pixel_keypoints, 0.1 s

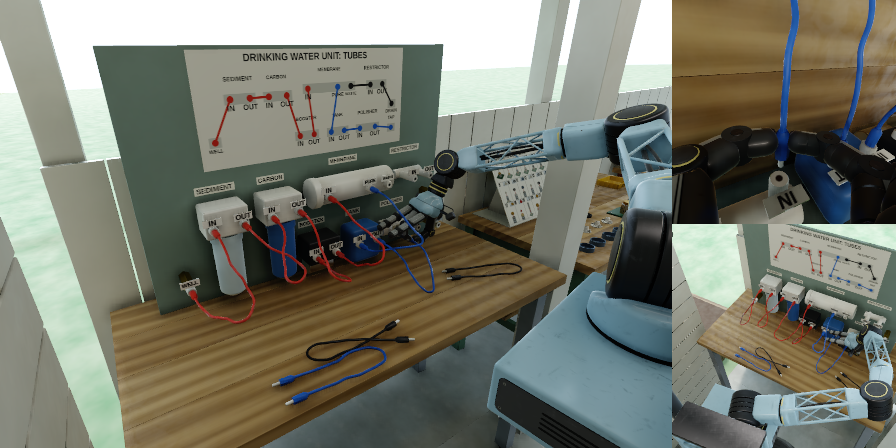R 246 57 1261, -41 88 24, -76 -19 -62, 8, tips 0 -18 157, 30 128 154, 0 13 159, -30 124 158. Base. Camera 636, -3 -92 -39

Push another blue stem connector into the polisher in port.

R588475504573523502570522507t500516491i500502498m500476485r500500500 B500500500
